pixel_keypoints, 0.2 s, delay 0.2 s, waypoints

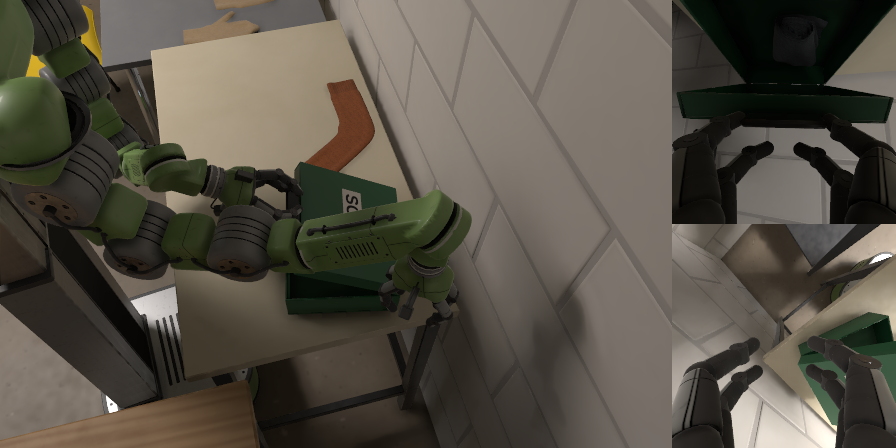R 138 141 968, 0 56 83, -91 -33 23, 52, tips 18 -34 146, 18 34 147, -18 34 146, -18 -34 146. L -84 -37 1101, 87 25 42, -3 -83 56, 84, tips 19 50 146, 18 -50 146, -18 -19 144, -18 19 143. Base. Camera 1119, -1 -56 -83

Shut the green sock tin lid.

R586568500596629501559608500t500500500i500500500m500500500r500500500 L393474545445474547444527557t500479498i500535495m500505498r500496499 B500499500
